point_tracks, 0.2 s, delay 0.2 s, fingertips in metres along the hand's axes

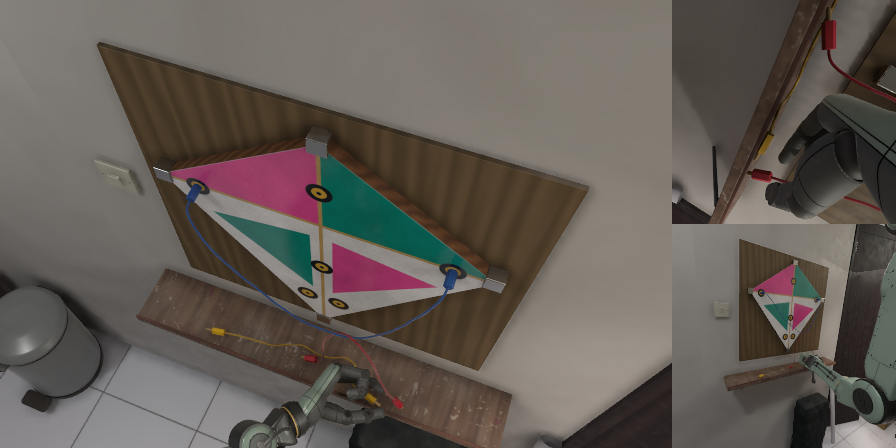R 78 343 1222, 96 22 17, 7 -80 60, 14, tips 19 32 149, 20 80 150, 8 52 90, -13 48 79. Camera 2106, 0 -52 -85
0: (315.7, 388.4, 1.201)
1: (374.8, 407.4, 1.212)
2: (375.4, 390.3, 1.233)
3 thumb: (0.019, 0.032, 0.149)
4 index: (0.020, 0.080, 0.150)
5 middle: (0.008, 0.052, 0.090)
6 ring: (-0.013, 0.048, 0.079)

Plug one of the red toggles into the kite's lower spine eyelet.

0: (328.0, 384.6, 1.225)
1: (386.0, 406.7, 1.224)
2: (387.8, 390.1, 1.245)
6 ring: (-0.013, 0.048, 0.080)
